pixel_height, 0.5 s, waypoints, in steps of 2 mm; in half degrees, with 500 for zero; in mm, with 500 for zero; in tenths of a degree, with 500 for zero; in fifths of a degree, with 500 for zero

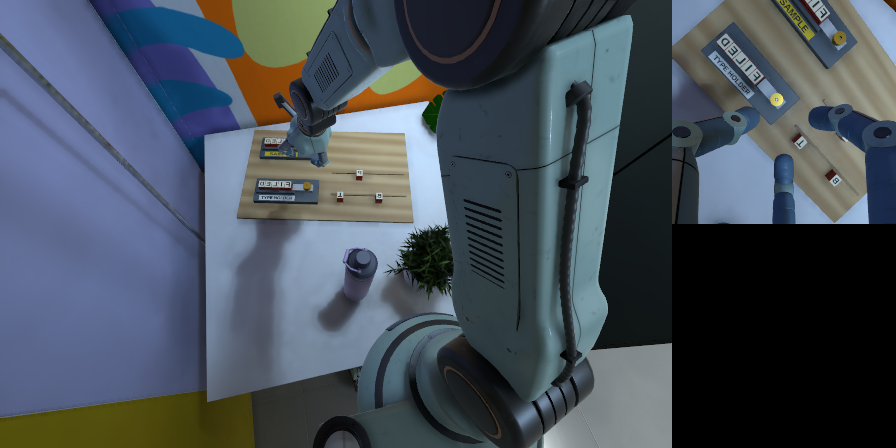R -76 563 487, -19 92 34, 94 8 32, 46, tips 0 -31 147, 27 16 146, -27 15 146. Base. Head -12 63. Camera 1545, 0 89 45, 100 0 0

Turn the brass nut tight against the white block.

done
